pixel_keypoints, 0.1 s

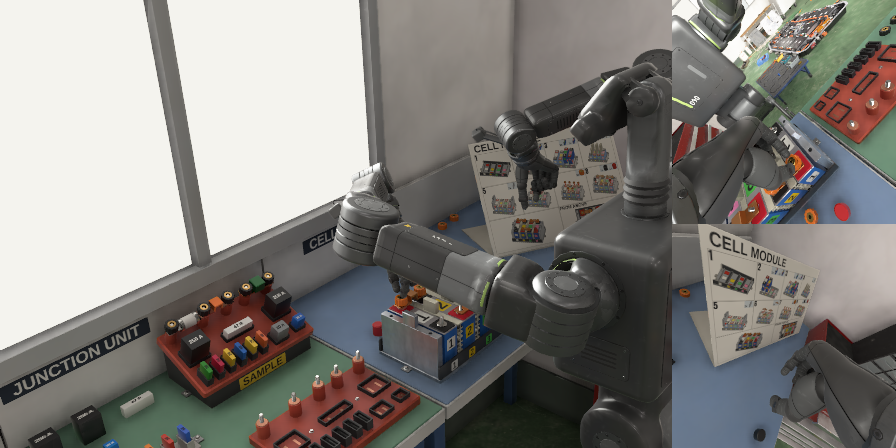R 451 -56 1655, 8 91 41, 68 -35 64, 21, tips 15 22 124, 15 72 126, 6 44 74, -10 41 66, -22 39 59. L 130 132 1449, 8 91 42, -49 -33 80, 1, tips 15 -35 124, 16 -59 126, 7 -44 74, -10 -40 66, -22 -39 59. Base. Camera 1724, -8 -91 -41

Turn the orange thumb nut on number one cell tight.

R694389500689466501695459499t500500500i499500500m500500499r500500500l500500500 L560516500558594498568597502t500500501i500500500m500500500r500500500l501500499 B500500500
